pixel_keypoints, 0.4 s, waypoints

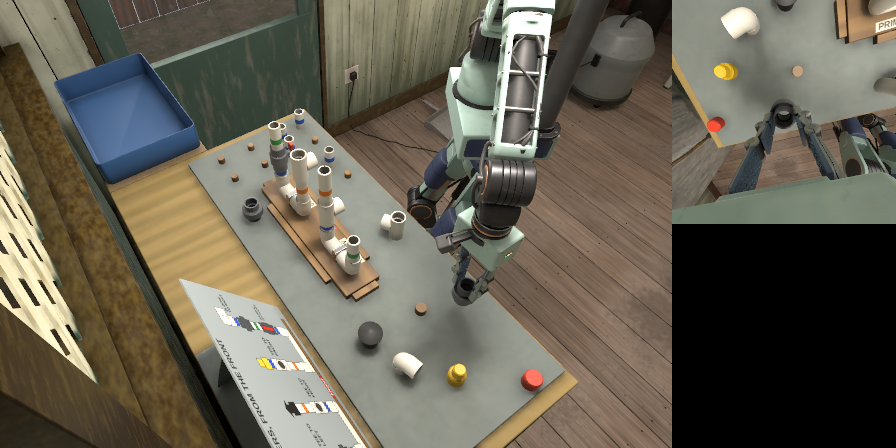R 254 113 910, 2 62 79, -57 -64 52, 34. Base. Camera 926, -1 -61 -79

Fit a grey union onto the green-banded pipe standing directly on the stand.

R579461464580536470565513466 B500500500
